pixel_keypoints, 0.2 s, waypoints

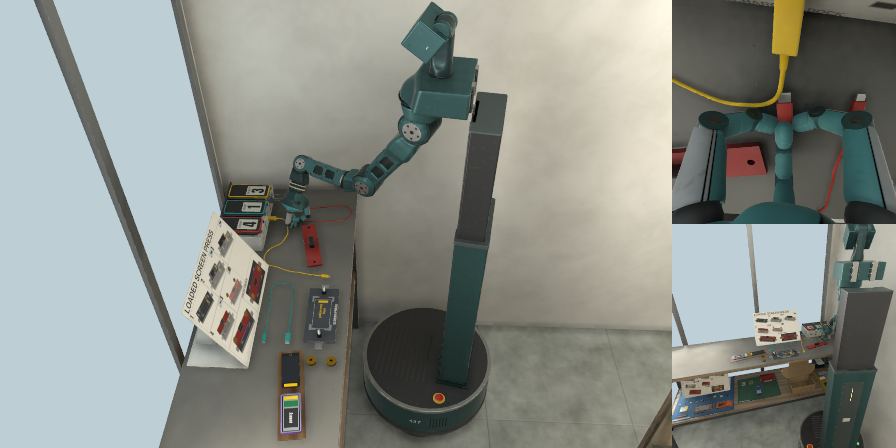R -149 -3 2400, -1 72 69, 47 -61 64, 10, tips 0 -15 136, 16 9 136, 6 -3 128. Base. Camera 1646, -5 -72 -69

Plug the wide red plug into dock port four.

R459463501459501502461496499t500510493i486492490m506497498
